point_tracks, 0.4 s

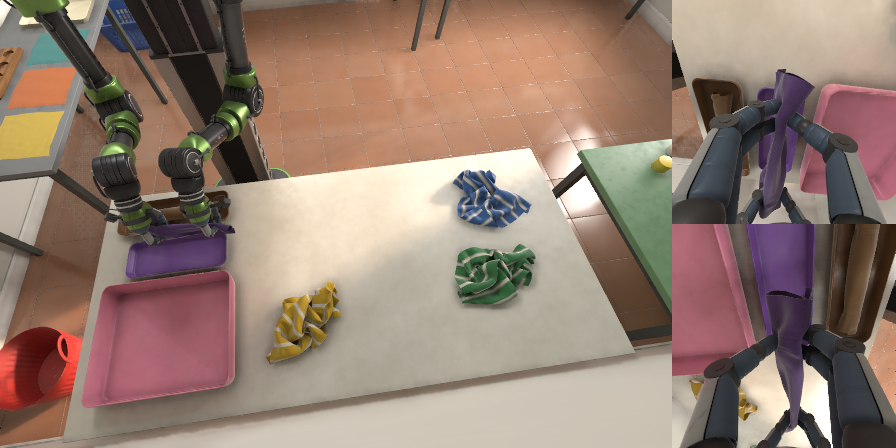R -516 27 936, 2 42 91, -15 -90 42, 10, tips 0 -14 144, 12 15 146, -12 12 145. L -362 6 945, 1 40 92, 15 90 -40, 2, tips 0 8 144, 12 -10 146, -12 -11 146. Base. Camera 1057, -1 -44 -90
0: (136.0, 214.0, 0.828)
1: (159.3, 237.0, 0.930)
2: (160.2, 227.7, 0.943)
3: (0.000, -0.014, 0.144)
4: (0.012, 0.015, 0.146)
5: (-0.012, 0.012, 0.145)
10: (196.8, 206.8, 0.835)
11: (213.1, 228.3, 0.940)
12: (213.1, 221.7, 0.949)
13: (0.000, 0.008, 0.144)
14: (0.012, -0.010, 0.146)
15: (-0.012, -0.011, 0.146)
base: (0.000, 0.000, 0.000)

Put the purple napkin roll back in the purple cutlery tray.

0: (136.1, 213.8, 0.828)
1: (159.6, 235.2, 0.932)
2: (160.2, 229.0, 0.940)
3: (0.000, -0.005, 0.140)
4: (0.012, 0.006, 0.143)
5: (-0.012, 0.007, 0.143)
10: (197.1, 206.7, 0.835)
11: (213.3, 228.0, 0.941)
12: (213.4, 221.9, 0.949)
13: (0.000, -0.001, 0.139)
14: (0.012, -0.001, 0.143)
15: (-0.012, -0.001, 0.142)
base: (-0.002, -0.011, 0.000)
